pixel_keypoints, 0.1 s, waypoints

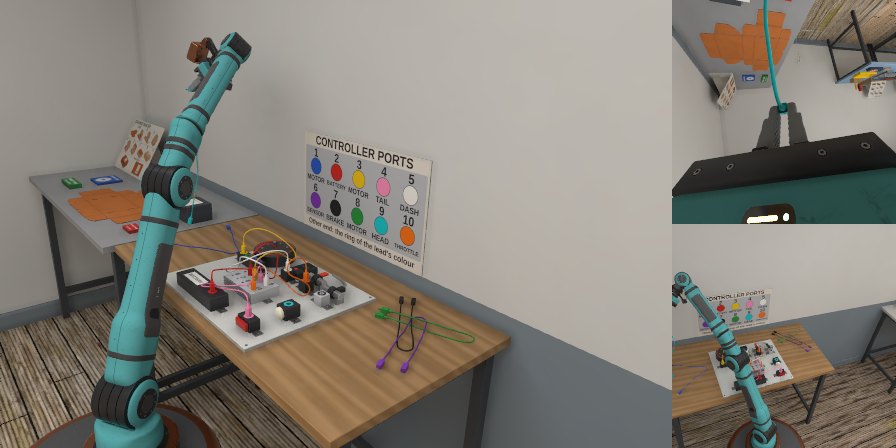R -499 -481 1826, -75 44 50, -40 29 -87, 12. Base. Camera 725, 3 -94 -33

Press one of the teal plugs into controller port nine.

R380265500360295497357296503 B500499500
